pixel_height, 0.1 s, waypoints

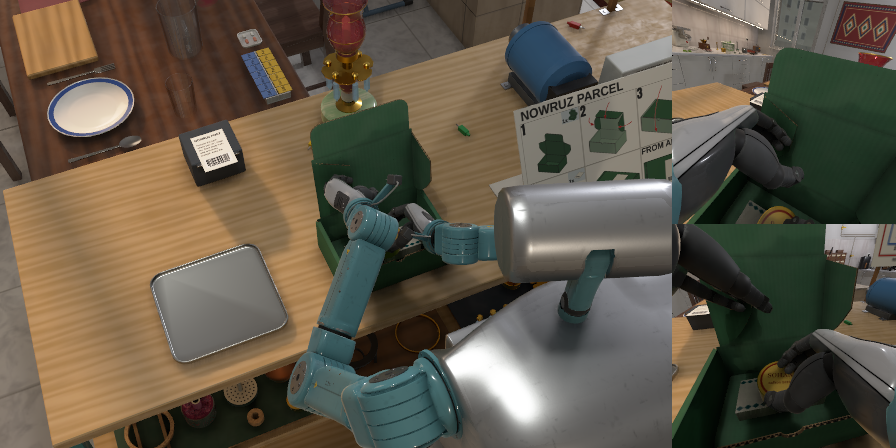R 54 1287 998, -67 74 10, 13 -1 99, 41, tips 15 19 124, 21 75 125, 4 75 126. L 0 1194 1050, 34 62 71, 90 0 -44, 38, tips 15 -20 124, 21 -71 125, 4 -74 125. Base. Camera 1367, -3 78 63, 100 4 0

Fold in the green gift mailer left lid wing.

R386236077498501500502t500499501i500500500m498503501 L359195174499501500501t500500500i500495500m500500500 B500500500
